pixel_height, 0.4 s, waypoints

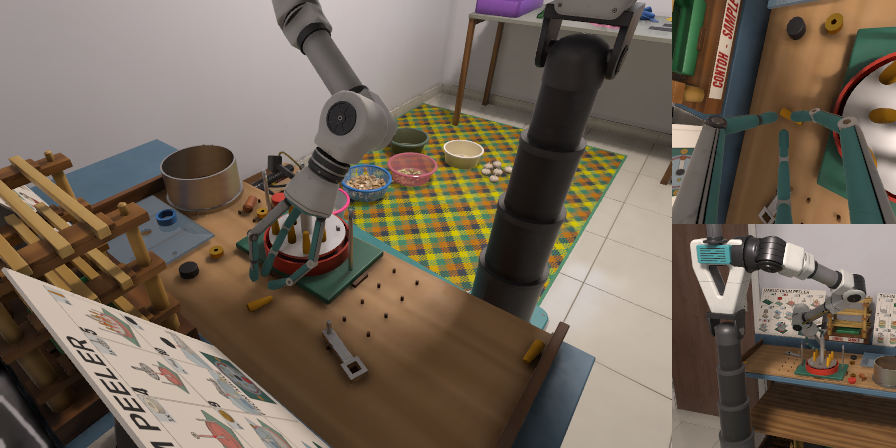R -127 489 506, -51 83 -22, 71 55 43, 22, tips 0 -17 200, 15 9 199, -15 9 200. Base. Camera 567, -1 60 80, 100 2 0

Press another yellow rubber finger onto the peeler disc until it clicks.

R263278073504490506499t500500500i500500500m500500500 B500500500
